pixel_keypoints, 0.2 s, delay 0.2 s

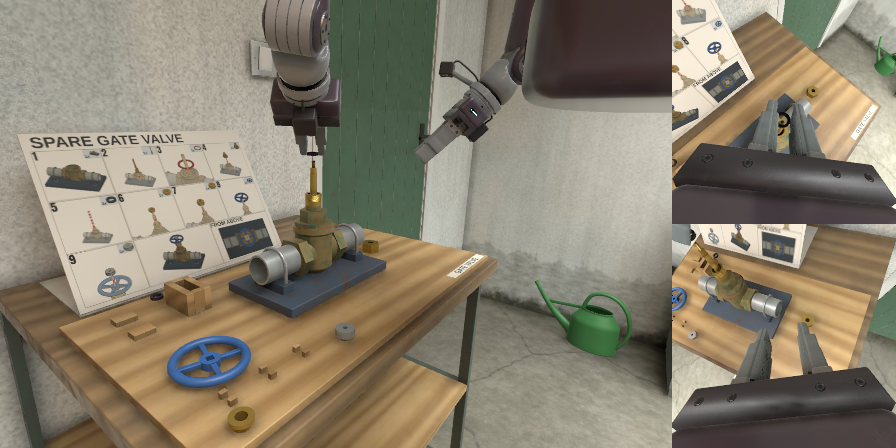R 168 -135 747, -71 65 28, 13 -26 96, 35. L -39 -132 644, 3 43 90, 100 3 -5, 19. Base. Camera 297, 2 -96 -26

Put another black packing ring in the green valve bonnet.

R636326499 L470311506486389504466390504 B500500500
